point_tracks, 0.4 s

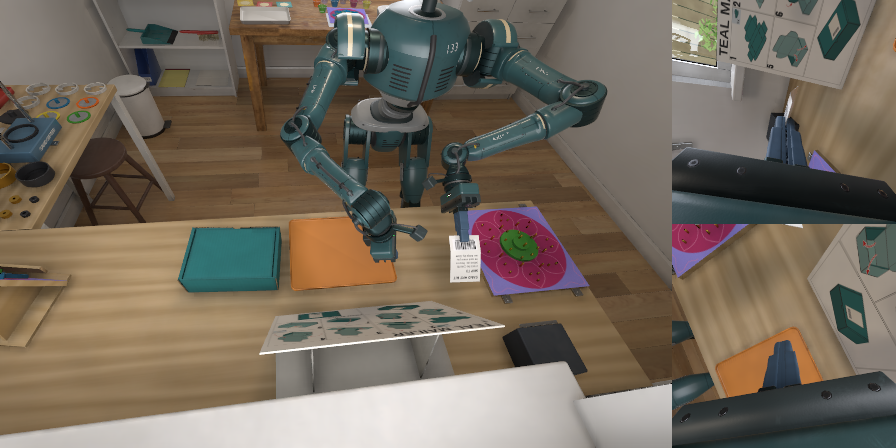R 143 75 753, 36 50 79, -12 86 -49, 0. L 310 32 732, 3 98 -20, -10 20 97, 0. Base. Camera 774, 6 -59 -80
0: (380.5, 229.8, 0.658)
1: (392.2, 249.3, 0.757)
2: (392.0, 256.5, 0.748)
10: (456.8, 189.1, 0.756)
11: (460.1, 236.9, 0.741)
12: (464.3, 235.6, 0.722)
base: (0.000, 0.000, 0.000)

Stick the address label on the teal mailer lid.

0: (380.5, 229.7, 0.658)
1: (392.3, 249.2, 0.757)
2: (392.0, 256.5, 0.747)
10: (425.8, 169.5, 0.800)
11: (427.7, 214.2, 0.785)
12: (430.7, 212.3, 0.766)
